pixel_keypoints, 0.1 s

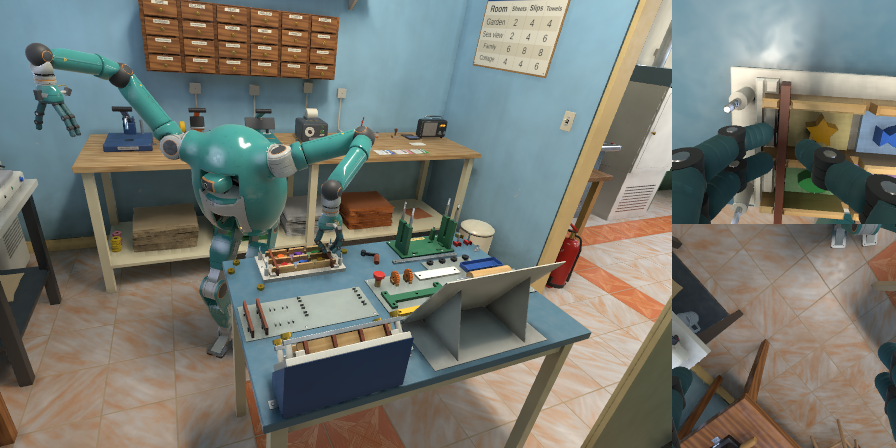R -964 -329 1337, -9 89 45, 97 19 -17, 126, tips 0 -75 146, 12 74 147, -12 74 147. L -27 92 1435, -5 89 46, -92 13 -36, 15, tips 0 17 145, 12 -16 147, -12 -15 146. Base. Camera 805, 9 -89 -45

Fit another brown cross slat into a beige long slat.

R214303500 L489491476483536476494534479t500503500i500497500m500496500 B500500500
